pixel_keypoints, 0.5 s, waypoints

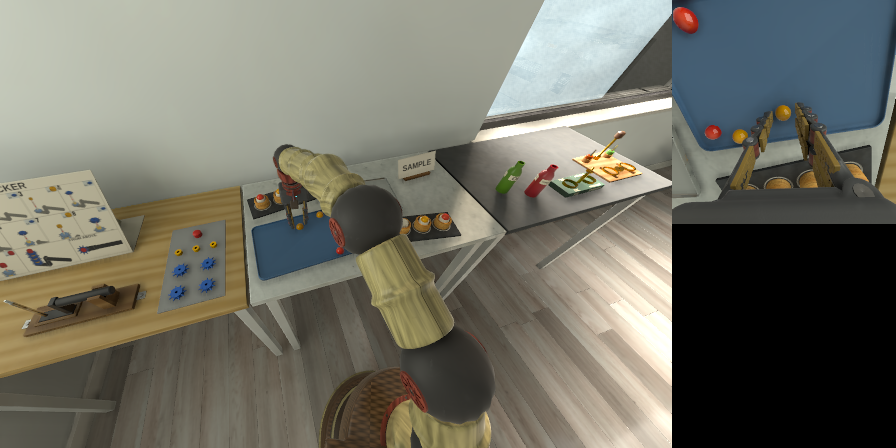R -144 -13 890, -1 64 77, -98 16 -15, 37. Base. Camera 724, 0 -64 -77

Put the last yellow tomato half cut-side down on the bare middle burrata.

R459467527470497524456500524 B500500500
